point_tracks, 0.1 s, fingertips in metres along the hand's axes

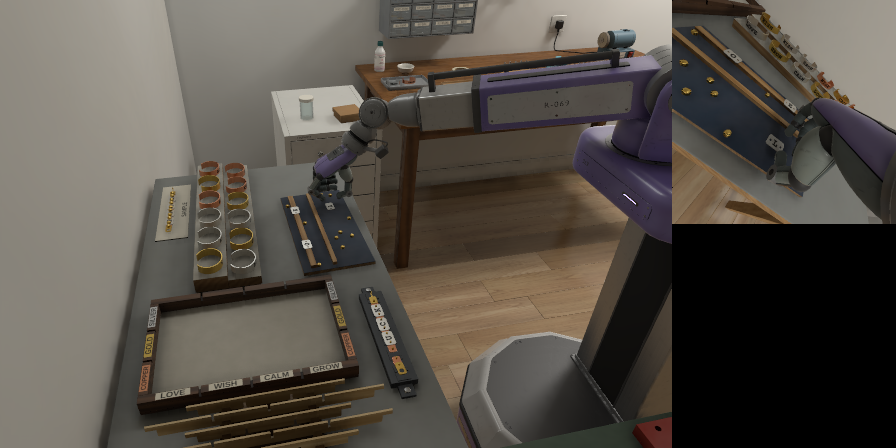R -12 -56 1207, 0 83 56, -96 15 -23, 10, tips 17 27 104, 18 68 105, 6 37 87, -9 31 78, -19 32 70. Base. Camera 652, -1 -83 -56
0: (329.6, 154.0, 1.140)
1: (336.0, 198.6, 1.210)
2: (323.8, 200.4, 1.204)
3 thumb: (0.017, 0.027, 0.104)
4 index: (0.018, 0.068, 0.105)
5 middle: (0.006, 0.037, 0.087)
6 ring: (-0.009, 0.031, 0.078)
7 little: (-0.019, 0.032, 0.070)
base: (0.000, 0.000, 0.000)

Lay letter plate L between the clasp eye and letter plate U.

0: (330.1, 155.5, 1.142)
1: (336.2, 199.9, 1.213)
2: (323.9, 201.4, 1.207)
3 thumb: (0.018, 0.027, 0.104)
7 little: (-0.018, 0.032, 0.071)
